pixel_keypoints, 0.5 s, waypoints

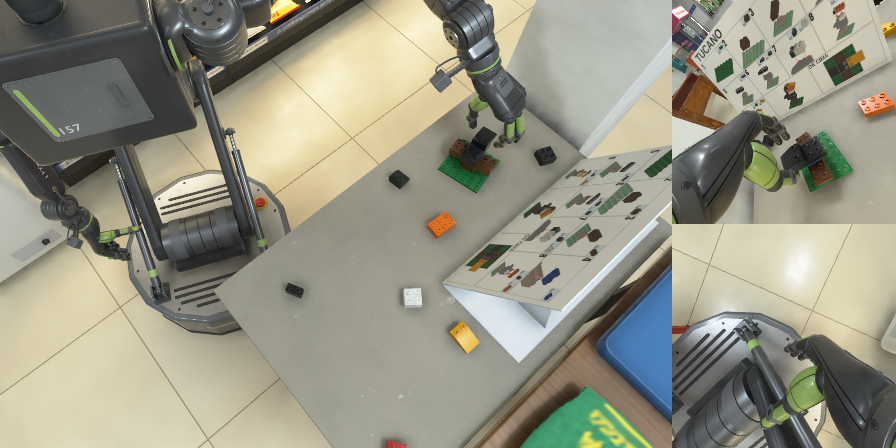R -578 55 1345, 76 6 65, -49 70 51, 96, tips 15 -12 123, 21 106 124, 4 106 125, -13 107 122, -28 104 102. L 293 -179 922, 3 38 92, -78 -57 26, 45, tips 14 -16 124, 24 -76 125, 6 -77 125, -10 -41 61, -21 -39 55. Base. Camera 1624, -2 -40 -92

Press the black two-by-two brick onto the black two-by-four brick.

R250525500t500500500i500500500r500500500 L712278467672336466703349475t501500500i500499500m500499500r500500504l500500502 B500500500
